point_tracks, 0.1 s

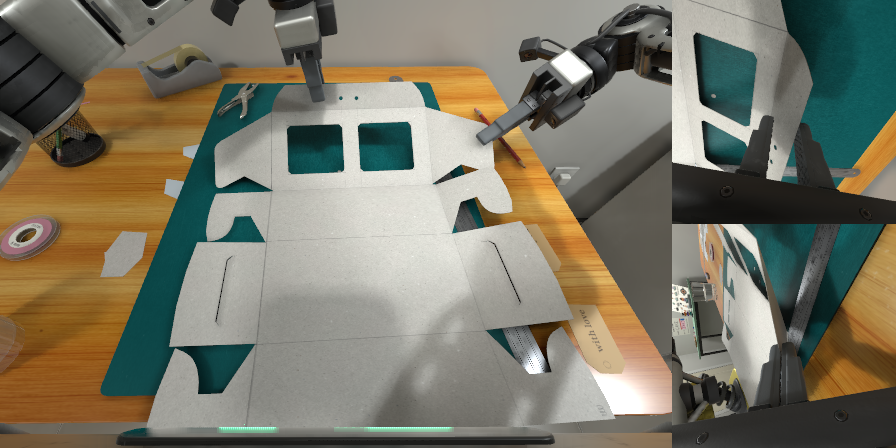R 230 -133 438, -79 56 24, 35 10 93, 0. L -29 -214 446, 17 48 86, -4 -87 49, 22. Base. Head 0 54. Camera 1091, 0 -58 -81
0: (563.2, 82.7, 0.409)
1: (486.5, 133.1, 0.429)
2: (484.8, 138.1, 0.447)
10: (293.8, -3.6, 0.343)
11: (316.2, 77.3, 0.457)
12: (316.3, 94.6, 0.436)
base: (0.000, 0.000, 0.000)
head: (-0.002, 0.951)

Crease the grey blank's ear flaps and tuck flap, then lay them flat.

0: (553.6, 72.2, 0.410)
1: (480.3, 128.0, 0.433)
2: (481.6, 134.9, 0.449)
10: (297.5, 18.9, 0.364)
11: (318.4, 91.2, 0.477)
12: (318.3, 108.0, 0.457)
